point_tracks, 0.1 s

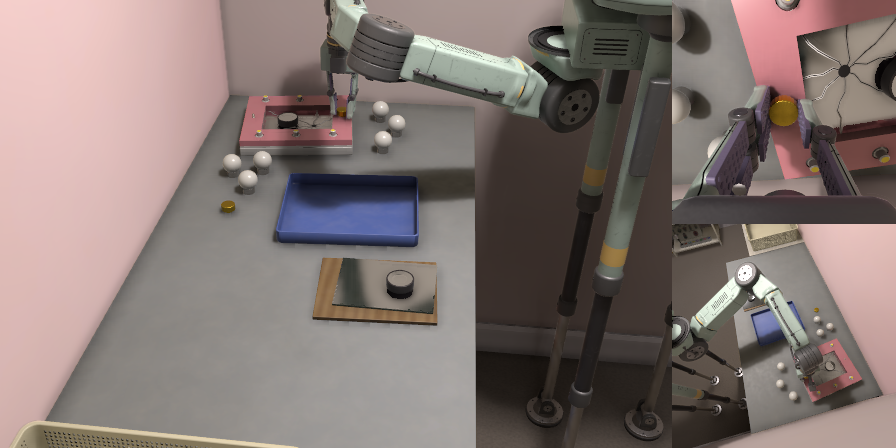R 14 -261 1777, 1 82 57, -98 -11 18, 25. Base. Camera 860, -2 -82 -57
0: (340.9, 55.0, 1.708)
1: (351.2, 106.6, 1.773)
2: (331.5, 104.8, 1.781)
base: (0.000, 0.000, 0.000)

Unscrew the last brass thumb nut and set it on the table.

0: (340.9, 54.1, 1.707)
1: (353.5, 106.0, 1.771)
2: (329.2, 103.8, 1.781)
